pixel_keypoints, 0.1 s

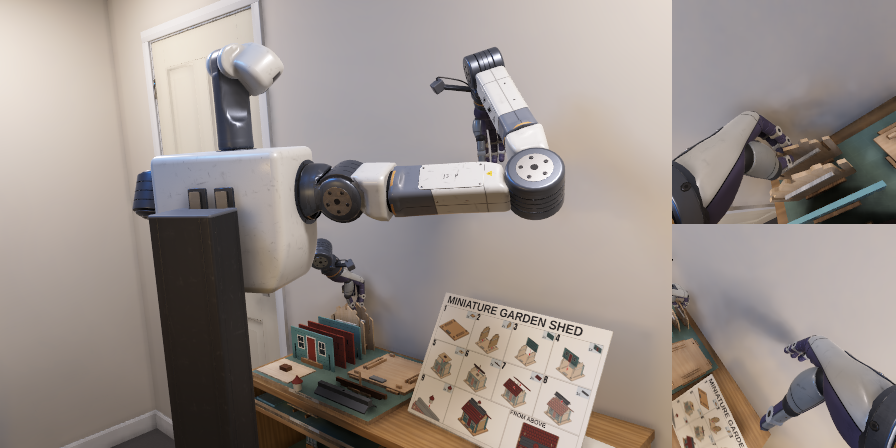R 342 -145 1303, 6 99 15, 38 -17 91, 96, tips 15 -12 123, 21 106 124, 4 106 125, -13 107 122, -28 104 102. L 60 259 1778, 10 98 18, -72 20 -67, 0, tips 15 -39 124, 23 -54 125, 6 -54 125, -10 -40 62, -21 -40 56. Base. Camera 668, -7 -99 -15

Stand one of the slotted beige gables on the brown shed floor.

R647324500 L515567500515625498521620501t502484494i498508497m499509496r500500496l500500498 B500500500
